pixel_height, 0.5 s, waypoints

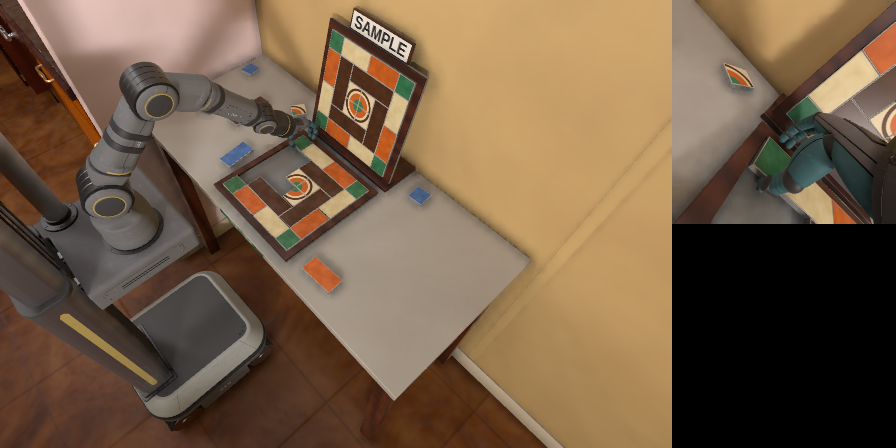R -92 933 924, 9 99 8, 74 -12 66, 53, tips 13 5 105, 18 70 105, 4 71 105. Base. Camera 960, 1 83 56, 100 -1 0

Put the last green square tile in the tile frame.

R300137038500500500504t501499500i500504500m500504500 B500500500
